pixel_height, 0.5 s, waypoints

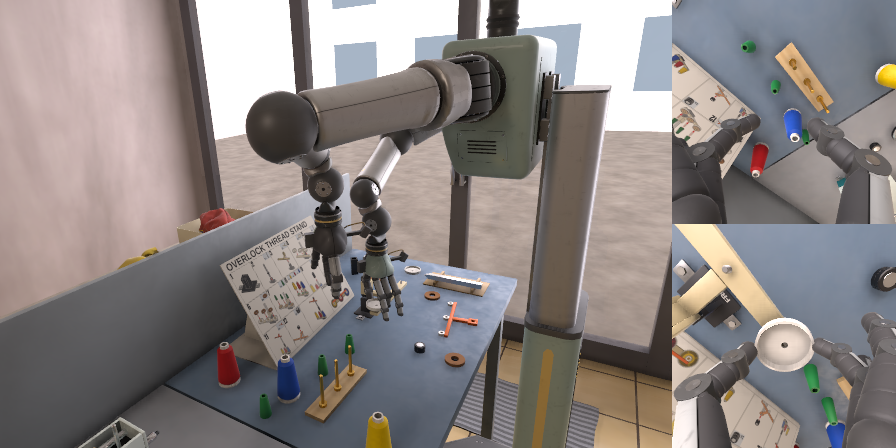R 83 603 1074, -2 100 0, 47 1 -88, 52, tips 0 -35 145, 23 78 144, 0 35 146, -23 79 145. L -30 454 889, 1 100 0, 24 0 -97, 46, tips 0 32 144, 23 -103 129, 0 -31 146, -23 -100 132. Base. Camera 701, -2 33 94, 100 5 0

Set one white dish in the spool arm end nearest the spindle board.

R376303089500500500485t500514497i500500500m500480496r500500500 L331284247500500500501t500500500i500500500m500500500r500496496 B500500500
